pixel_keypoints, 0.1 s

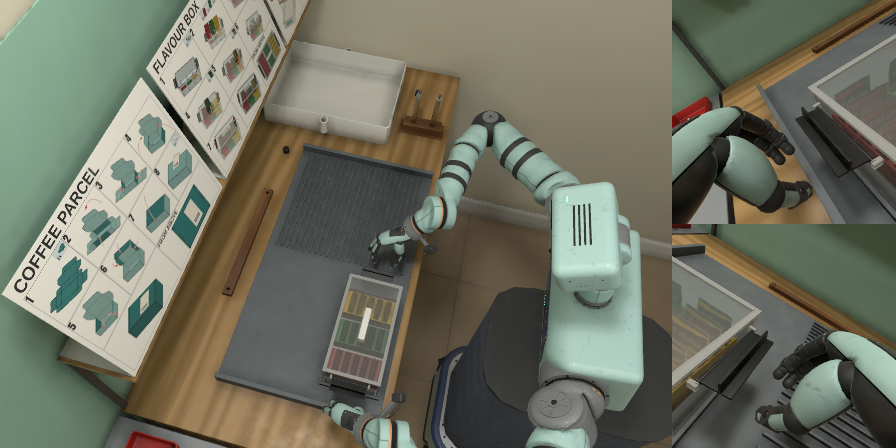R 124 95 1408, -11 77 63, -97 -23 11, 30, tips 13 18 105, 18 60 106, 3 61 105. L 24 405 1214, 7 21 97, 96 24 -12, 29, tips 13 -19 104, 18 -61 105, 3 -60 105. Base. Camera 1343, 2 -52 -85

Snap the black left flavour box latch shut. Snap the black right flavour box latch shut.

R555505498558563498536555499t500500500 L509778505524774504499763504t500500500i500500500m500500500 B500500500
